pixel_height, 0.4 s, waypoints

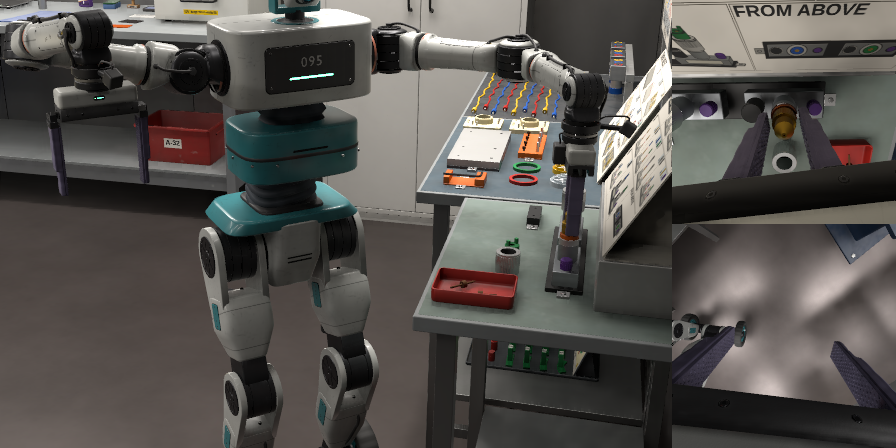R -401 524 1524, 0 100 0, -89 0 -45, 128. L 441 660 1650, 0 100 0, -14 0 -99, 39. Base. Camera 771, 0 37 93, 100 1 0

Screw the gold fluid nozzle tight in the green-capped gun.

R104181246500500500500 L570224110500397500500 B500500500
